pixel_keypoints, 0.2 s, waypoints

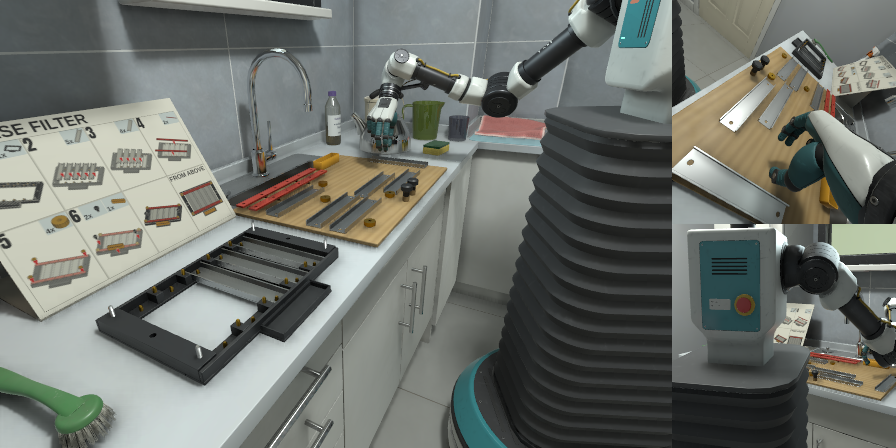R 153 -241 1146, 2 91 42, -43 39 -82, 42, tips 15 18 124, 24 75 125, 6 75 125, -10 40 66, -21 39 60. Base. Camera 359, -2 -90 -43

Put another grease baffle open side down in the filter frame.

R550320500552378496546383503t500501500i500500500m500500500r500500500l500500500 B488486472
